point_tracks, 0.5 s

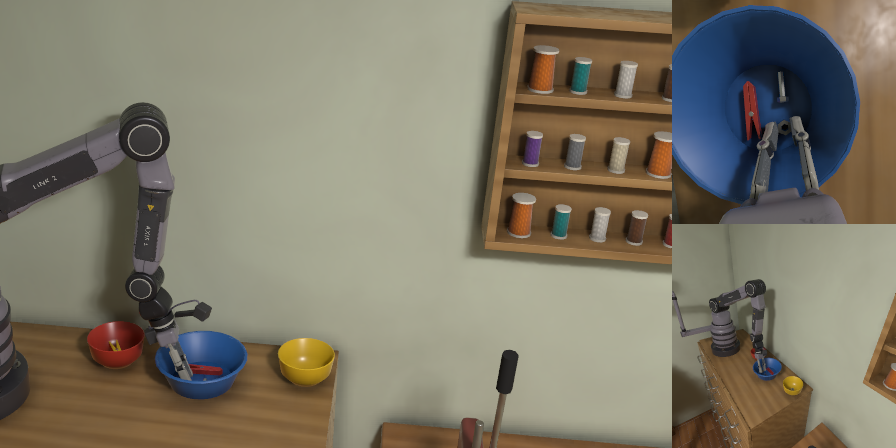R -281 278 1718, 30 88 35, 8 34 -94, 17. Camera 1042, 5 -90 -44
0: (160.5, 317.6, 1.675)
1: (185.0, 367.3, 1.735)
2: (183.6, 377.1, 1.701)

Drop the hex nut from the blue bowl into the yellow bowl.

0: (160.4, 307.7, 1.667)
1: (185.0, 360.2, 1.719)
2: (184.2, 365.4, 1.700)
